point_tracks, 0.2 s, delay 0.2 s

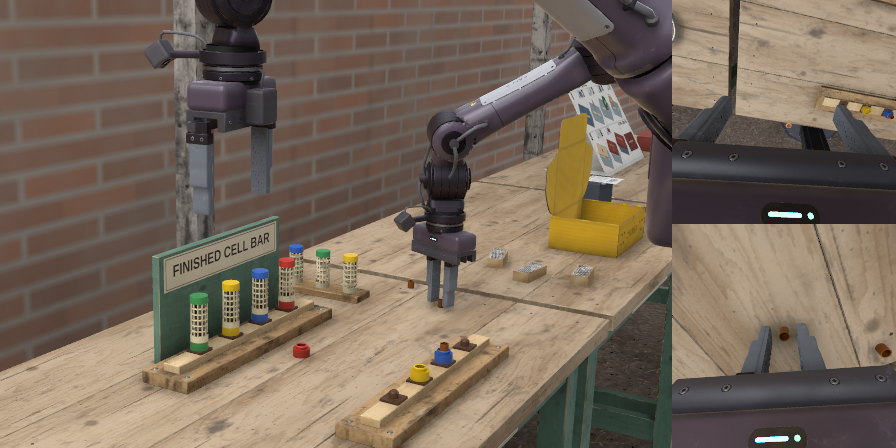R 181 126 1739, -2 97 24, -62 -20 76, 26. L -110 -34 1086, -2 97 24, 42 -21 89, 110. Base. Camera 549, 2 -97 -24
0: (443.3, 228.4, 1.711)
1: (449.4, 299.5, 1.721)
2: (430.7, 292.6, 1.757)
10: (232.2, 79.1, 1.058)
11: (261.5, 180.9, 1.144)
12: (200.1, 202.5, 1.029)
base: (0.000, 0.000, 0.000)

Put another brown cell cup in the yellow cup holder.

0: (443.1, 228.6, 1.711)
1: (445.8, 298.4, 1.728)
2: (433.6, 293.9, 1.751)
10: (231.7, 79.2, 1.058)
11: (261.2, 180.9, 1.144)
12: (199.7, 202.7, 1.029)
